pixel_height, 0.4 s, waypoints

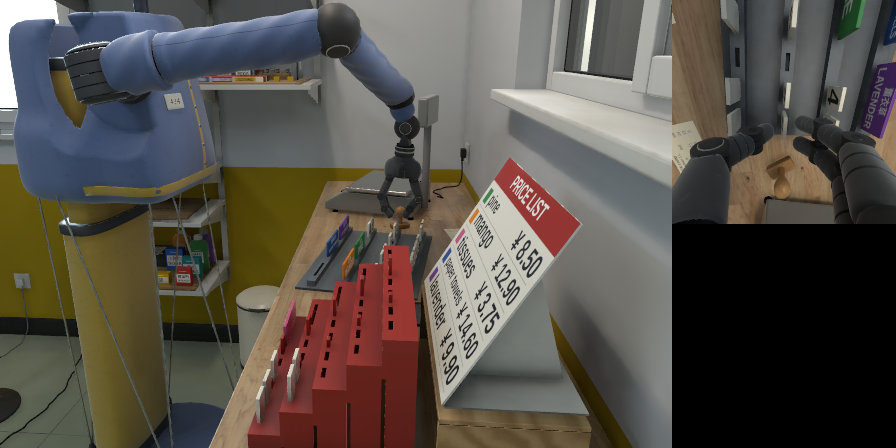R 192 490 1680, -7 100 2, -97 -7 22, 25, tips 0 -25 177, 15 23 178, -15 23 178. Base. Camera 586, 0 30 95, 100 1 0

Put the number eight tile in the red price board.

R396217073500500500483t500510500i500491500m500493500 B500500500
